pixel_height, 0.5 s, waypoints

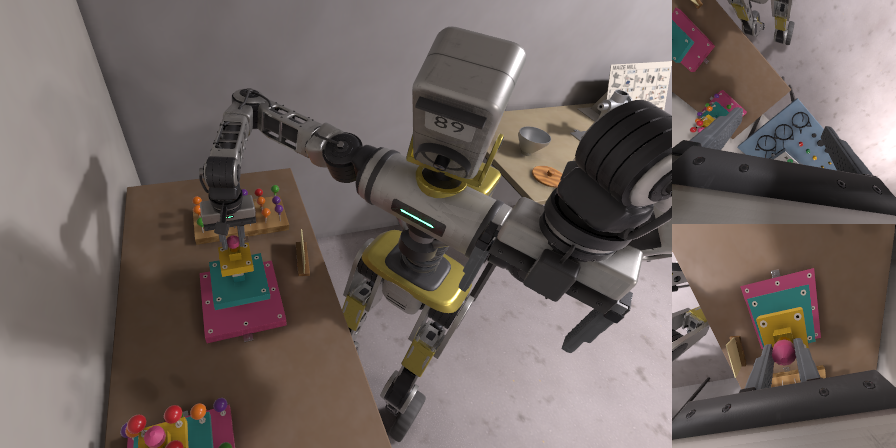R -184 705 615, 0 100 0, -95 0 -31, 28. L 235 356 237, 0 100 0, 80 0 -60, 110. Base. Camera 962, 6 71 70, 100 -9 0

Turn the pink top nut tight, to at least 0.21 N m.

R232240258500500500511 L517307606
